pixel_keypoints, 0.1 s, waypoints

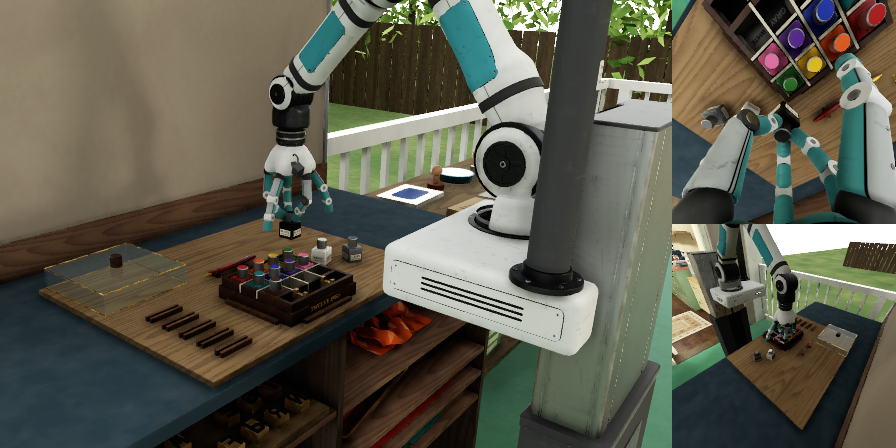R -97 -23 1374, -3 95 32, -75 -24 62, 17, tips 0 -17 147, 89 -29 145, 9 12 147, -10 14 147, -89 -29 145. Base. Camera 560, 4 -95 -32

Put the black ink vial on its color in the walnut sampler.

R455417428457508432450504427t500507496i500500499m497496498r504494496l499500500 B500500500
